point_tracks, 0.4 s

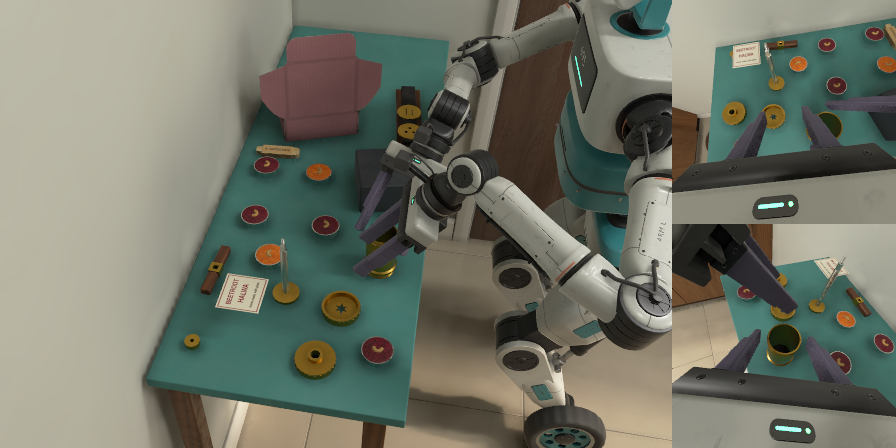R 85 23 1285, -46 88 12, -78 -46 43, 86. L 51 49 1204, -59 49 64, 16 -71 69, 66. Base. Camera 1025, 1 -70 -72
0: (411.8, 177.6, 1.270)
1: (404.7, 249.1, 1.262)
2: (358.7, 222.3, 1.308)
10: (410.5, 217.0, 1.127)
11: (368.0, 233.4, 1.234)
12: (361.3, 269.9, 1.175)
base: (0.000, 0.000, 0.000)

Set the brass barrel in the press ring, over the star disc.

0: (412.0, 177.7, 1.271)
1: (396.2, 244.2, 1.271)
2: (367.0, 227.2, 1.300)
10: (410.5, 217.1, 1.127)
11: (368.0, 233.5, 1.234)
12: (361.3, 270.0, 1.175)
